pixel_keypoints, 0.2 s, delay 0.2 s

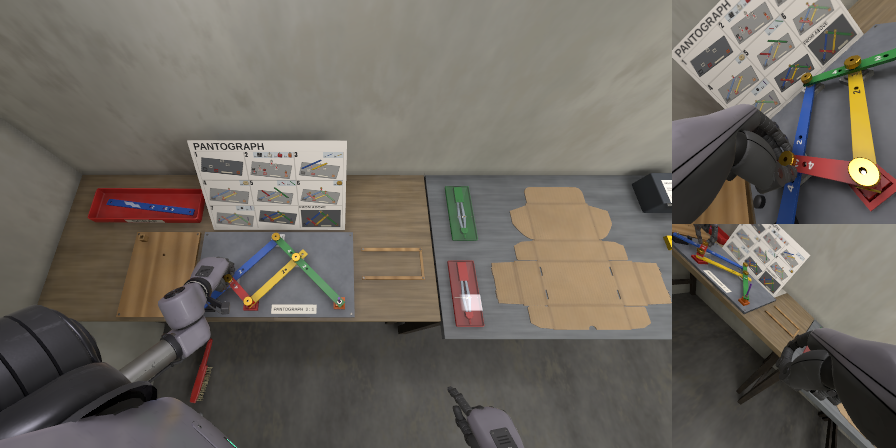R 273 418 664, 0 38 93, -18 -91 37, 0, tips 33 78 95, 26 110 121, 5 40 64, -11 37 59, -27 36 54. L -308 155 899, -2 37 93, -12 92 -37, 17, tips 15 -31 124, 22 -63 125, 5 -62 125, -12 -43 56, -28 -40 51. Base. Head 35 68. Camera 939, 0 -38 -93

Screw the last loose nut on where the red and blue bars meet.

R654815500629802500626786500t500500499i500500500m500500501r500500500l500500500 L376563502389583506394575497t503469486i499515495m500515492r500501500l500501501 B500500500
